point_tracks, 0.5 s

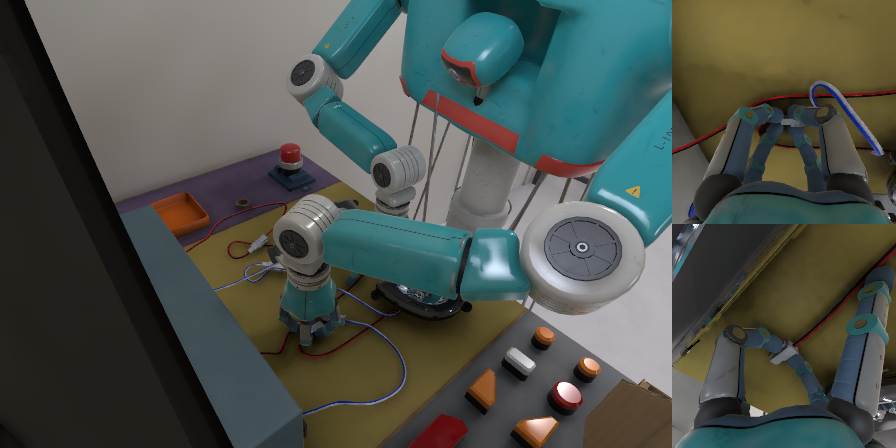R 94 76 773, -4 78 63, -68 -48 56, 10, tips 0 -12 111, 93 0 112, 0 12 111, -91 0 113. L -43 172 626, -4 78 63, 8 -62 78, 12, tips 0 15 123, 10 0 121, 0 -10 121, -16 0 122. Base. Camera 1403, 3 -78 -63
0: (389.8, 213.5, 0.697)
1: (388.0, 265.3, 0.764)
2: (376.8, 257.2, 0.781)
3: (0.000, -0.012, 0.111)
4: (0.093, 0.000, 0.112)
5: (0.000, 0.012, 0.111)
6: (-0.091, 0.000, 0.113)
10: (307.9, 278.3, 0.551)
11: (309.6, 321.4, 0.638)
12: (306.9, 338.1, 0.613)
13: (0.000, 0.015, 0.123)
14: (0.010, 0.000, 0.121)
15: (0.000, -0.010, 0.121)
16: (-0.016, 0.000, 0.122)
base: (0.000, 0.000, 0.000)

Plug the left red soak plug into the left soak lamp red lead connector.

0: (389.5, 212.2, 0.694)
1: (385.7, 263.0, 0.764)
2: (378.2, 257.5, 0.775)
3: (0.000, -0.001, 0.103)
4: (0.087, 0.000, 0.116)
5: (0.000, -0.005, 0.098)
6: (-0.086, 0.000, 0.117)
10: (307.9, 278.5, 0.550)
11: (309.1, 324.7, 0.633)
12: (307.4, 335.0, 0.618)
13: (0.000, 0.009, 0.120)
14: (0.005, 0.000, 0.118)
15: (0.000, -0.006, 0.119)
16: (-0.006, 0.000, 0.118)
